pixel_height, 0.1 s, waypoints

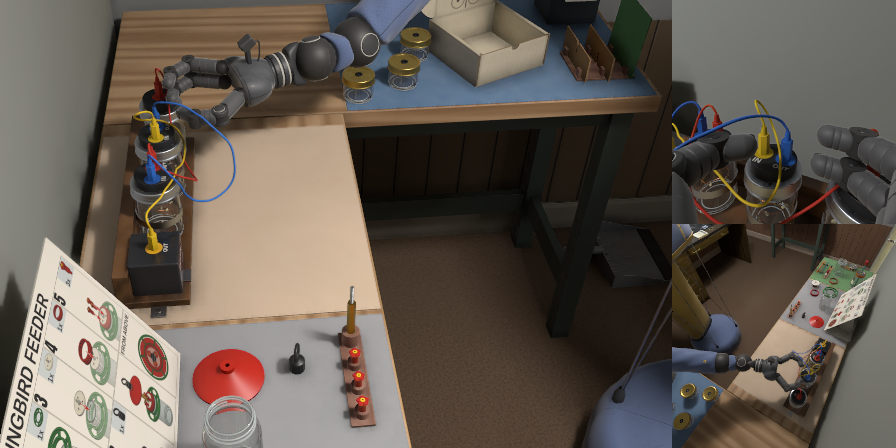R -261 774 1174, -89 7 -46, -46 -1 89, 52, tips 0 -36 160, 15 39 160, -15 37 160. Camera 953, 1 66 75, 100 -1 0

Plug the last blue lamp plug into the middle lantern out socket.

R195093200498499500496t500500500i500496501m500499500
